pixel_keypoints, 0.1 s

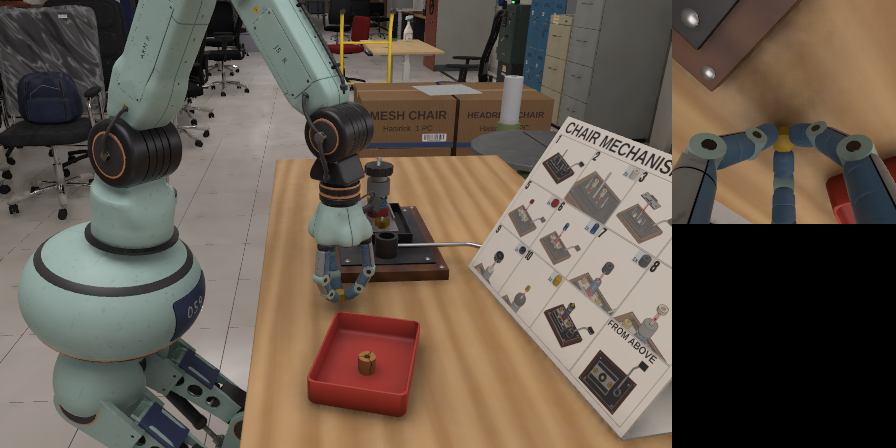R 7 103 883, 1 92 39, 36 36 -86, 12, tips 0 -14 146, 11 7 146, -13 7 146. Base. Camera 1304, 0 -92 -39

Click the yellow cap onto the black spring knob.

R506455504504558498509566510t500515492i480489487m519489487
